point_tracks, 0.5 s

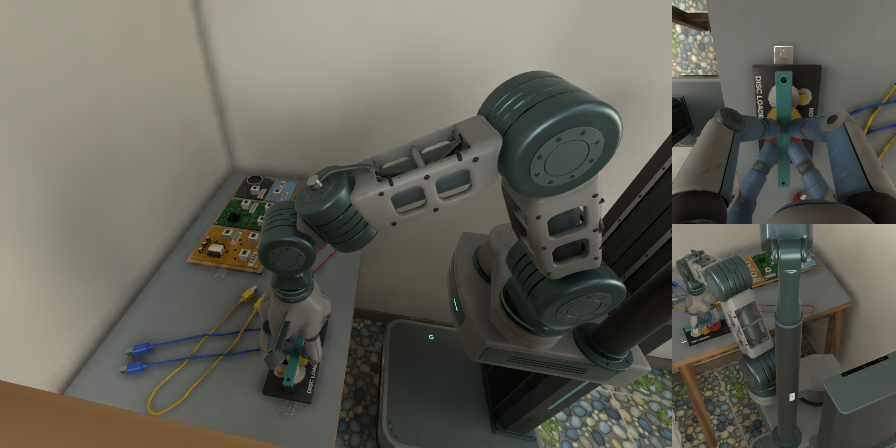R -67 210 561, -3 74 67, -58 -56 59, 20, tips 0 -20 155, 19 0 156, 0 19 155, -20 0 156. Base. Camera 596, 3 -74 -67
0: (293.9, 301.6, 0.480)
1: (303.3, 348.6, 0.549)
2: (292.0, 331.2, 0.572)
3: (0.000, -0.020, 0.155)
4: (0.019, 0.000, 0.156)
5: (0.000, 0.019, 0.155)
6: (-0.020, 0.000, 0.156)
base: (0.000, 0.000, 0.000)

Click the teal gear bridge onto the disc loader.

0: (293.7, 299.8, 0.479)
1: (304.4, 348.8, 0.545)
2: (291.0, 328.2, 0.573)
3: (0.000, -0.024, 0.155)
4: (0.024, 0.000, 0.156)
5: (0.000, 0.024, 0.156)
6: (-0.024, 0.000, 0.156)
